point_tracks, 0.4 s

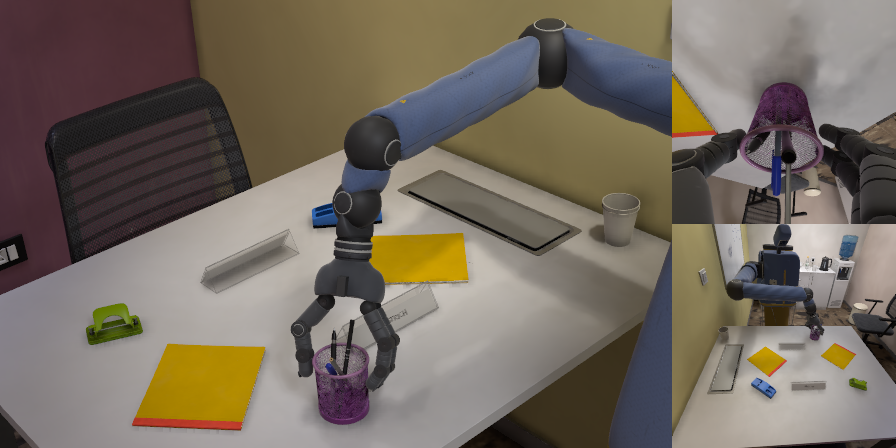R 10 230 1616, -9 99 6, 95 10 -29, 92, tips 0 -60 176, 15 55 178, -15 54 178. Camera 1827, -6 -87 -49
0: (348.0, 293.6, 1.609)
1: (307.6, 364.2, 1.633)
2: (375.6, 374.5, 1.600)
3: (0.000, -0.060, 0.176)
4: (0.015, 0.055, 0.178)
5: (-0.015, 0.054, 0.178)

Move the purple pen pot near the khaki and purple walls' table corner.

0: (347.9, 293.6, 1.608)
1: (311.4, 364.7, 1.631)
2: (371.3, 373.9, 1.601)
3: (0.000, -0.054, 0.176)
4: (0.015, 0.047, 0.178)
5: (-0.015, 0.046, 0.178)
